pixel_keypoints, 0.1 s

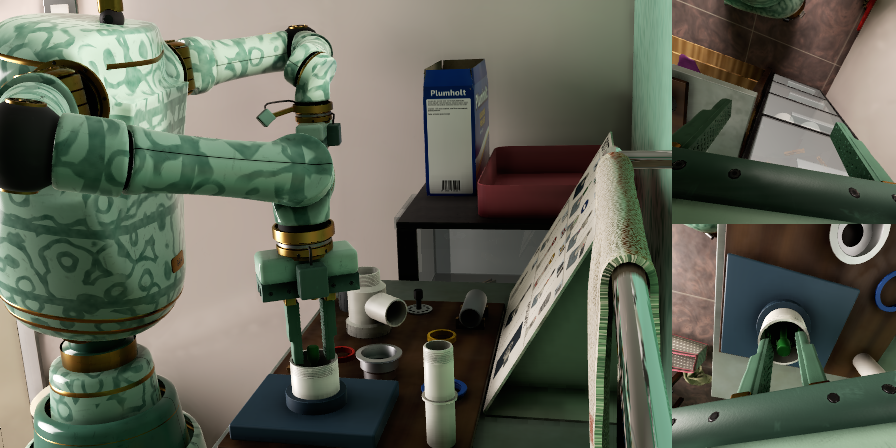R -27 146 1063, 7 96 26, 97 -12 19, 26. L -31 -64 1628, 6 96 26, 14 -27 95, 110. Base. Camera 514, -6 -96 -26

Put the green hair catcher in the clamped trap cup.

R468506495455660495497651495 L477345500487433500476458500 B500500500
